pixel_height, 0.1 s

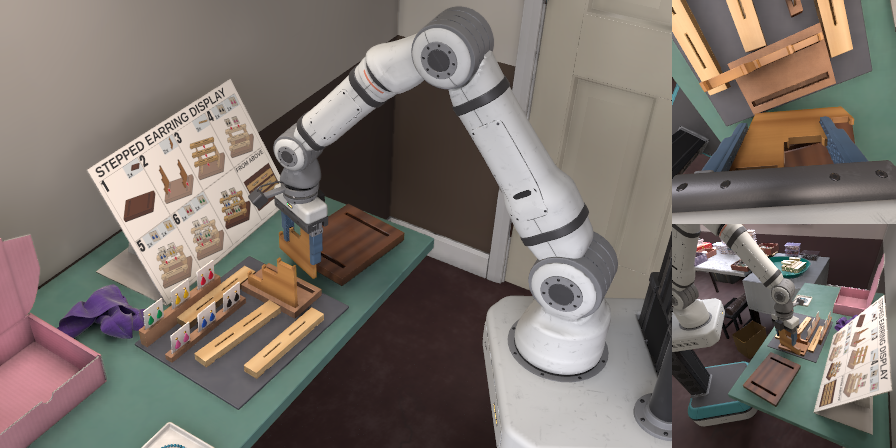R -70 1008 1264, 0 100 0, -59 -1 81, 79. Base. Camera 1111, 0 60 80, 100 1 0

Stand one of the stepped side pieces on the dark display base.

R311233110499551500490 B500500500
